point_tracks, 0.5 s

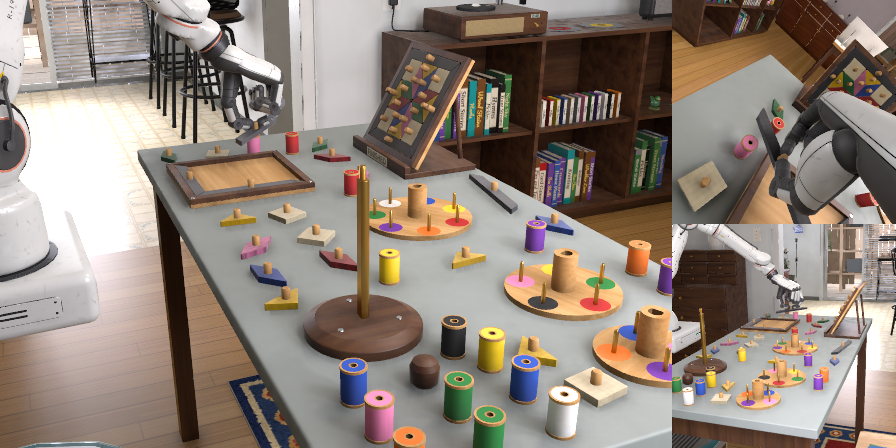R -164 -196 1617, 6 92 39, 87 -24 43, 0, tips 25 50 154, 26 78 156, 9 64 89, -15 60 80, -31 59 72. Base. Camera 1246, -1 -93 -37
0: (250.5, 71.4, 1.570)
1: (252.0, 129.6, 1.612)
2: (260.8, 127.8, 1.621)
3: (0.025, 0.050, 0.154)
4: (0.026, 0.078, 0.156)
5: (0.009, 0.064, 0.089)
6: (-0.015, 0.060, 0.080)
7: (-0.031, 0.059, 0.072)
base: (0.000, 0.000, 0.000)

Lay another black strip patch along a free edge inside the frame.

0: (261.8, 75.1, 1.531)
1: (263.1, 134.7, 1.573)
2: (270.6, 132.2, 1.586)
3: (0.025, 0.055, 0.152)
4: (0.027, 0.073, 0.154)
5: (0.009, 0.063, 0.090)
6: (-0.015, 0.061, 0.079)
7: (-0.030, 0.059, 0.072)
